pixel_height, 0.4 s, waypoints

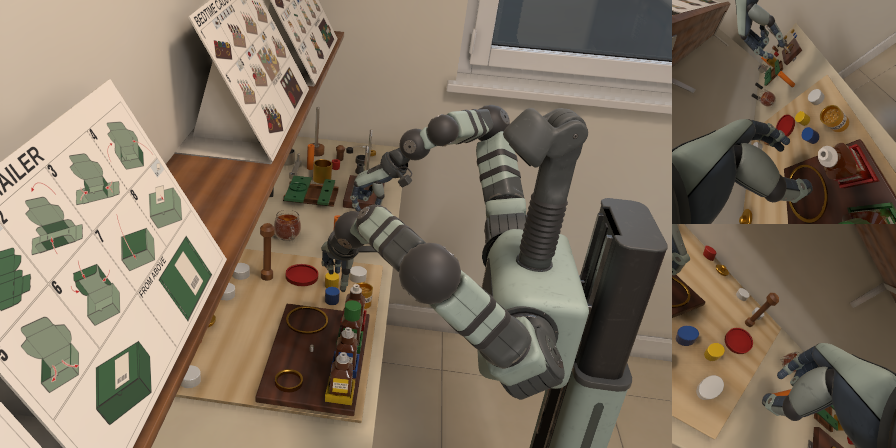R 116 796 1440, 0 100 -1, -96 0 26, 15, tips 13 20 104, 13 58 105, 5 37 62, -8 34 55. L 54 839 1210, 0 100 0, 28 0 -96, 51, tips 13 -8 104, 20 -71 105, 5 -72 105, -8 -34 55. Base. Camera 977, 3 51 86, 100 -6 0

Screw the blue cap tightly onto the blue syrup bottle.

R365207181500500500501t500500500i500500500m500500500r500500500 L332278087500449500499t500500500i500500501m500501500r500500500 B500500500
